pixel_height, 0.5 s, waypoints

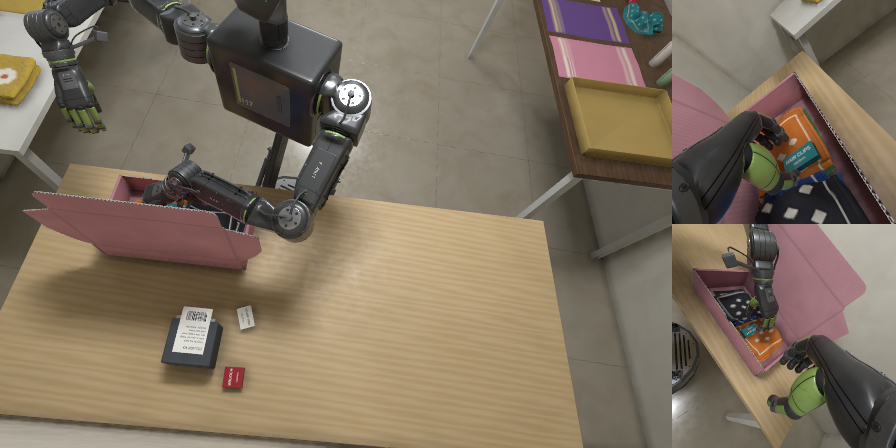R -554 831 674, 0 100 0, 33 0 -94, 50, tips 15 14 124, 21 79 125, 4 79 125, -12 80 122, -28 82 109. L -395 1000 506, 0 100 0, 100 0 -2, 46, tips 15 -16 124, 21 -77 125, 4 -78 125, -13 -78 122, -28 -80 110. Base. Camera 1082, 9 90 42, 100 -10 0

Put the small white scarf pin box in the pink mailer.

R098117251500500500499t500500500i500500500m500500500r500500500l500499501 L215210122500500499514t500507500i500493500m500493500r500493500l500493500 B500500500
